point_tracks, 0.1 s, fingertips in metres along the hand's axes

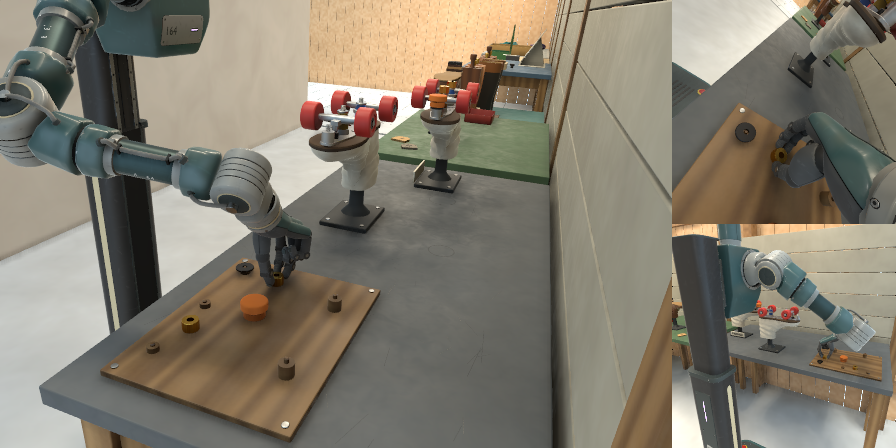R -101 84 851, -4 92 39, 45 -34 83, 19, tips 15 30 124, 24 63 125, 6 64 125, -10 40 66, -22 39 59. Base. Camera 1199, 5 -92 -40
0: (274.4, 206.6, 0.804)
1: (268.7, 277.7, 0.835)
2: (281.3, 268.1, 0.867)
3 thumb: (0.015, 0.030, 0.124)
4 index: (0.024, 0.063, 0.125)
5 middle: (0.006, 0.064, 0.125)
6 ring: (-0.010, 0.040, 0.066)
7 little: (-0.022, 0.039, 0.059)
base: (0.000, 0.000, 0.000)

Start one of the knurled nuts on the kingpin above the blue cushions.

0: (274.5, 206.6, 0.804)
1: (271.7, 275.4, 0.842)
2: (278.6, 270.2, 0.860)
3 thumb: (0.019, 0.065, 0.108)
4 index: (0.021, 0.046, 0.119)
5 middle: (0.005, 0.047, 0.117)
6 ring: (-0.010, 0.040, 0.063)
7 little: (-0.021, 0.040, 0.056)
